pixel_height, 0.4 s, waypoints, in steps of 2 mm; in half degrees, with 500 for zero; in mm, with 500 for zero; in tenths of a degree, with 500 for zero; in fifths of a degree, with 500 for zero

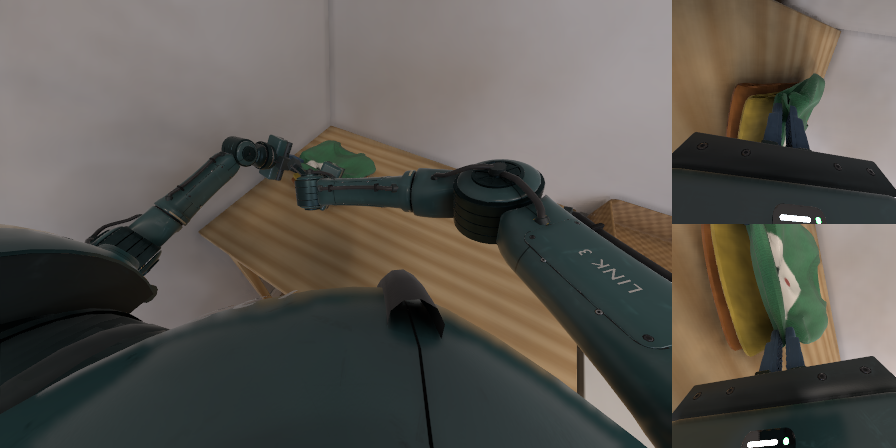R -3 441 486, 22 59 78, 40 -78 48, 7. L -118 442 578, 51 61 60, 39 -79 48, 7. Base. Head 14 53. Camera 1276, 0 79 61, 100 0 0

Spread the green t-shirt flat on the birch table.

R336177423500500500501 L299157423500500500499 B500500500
